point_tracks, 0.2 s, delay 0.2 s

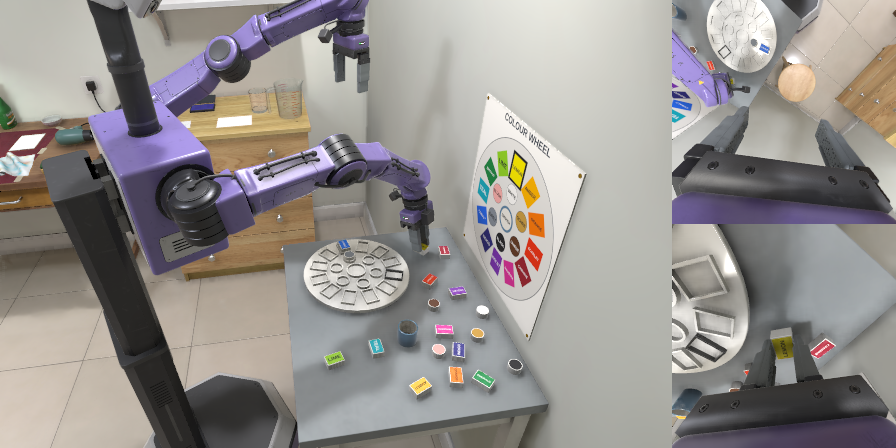R 242 57 1292, 19 87 45, 68 -45 58, 27. L 40 -376 1193, 3 81 59, -55 -48 69, 94. Base. Camera 864, -3 -81 -59
0: (415.0, 205.6, 1.238)
1: (414.7, 246.8, 1.279)
2: (424.2, 239.1, 1.306)
10: (349.7, 33.1, 1.122)
11: (338.1, 75.5, 1.232)
12: (362.8, 86.8, 1.154)
base: (0.000, 0.000, 0.000)

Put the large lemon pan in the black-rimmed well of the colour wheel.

0: (414.7, 203.8, 1.226)
1: (410.3, 245.1, 1.269)
2: (423.4, 240.5, 1.284)
10: (349.6, 32.9, 1.122)
11: (338.1, 75.4, 1.232)
12: (362.7, 86.7, 1.154)
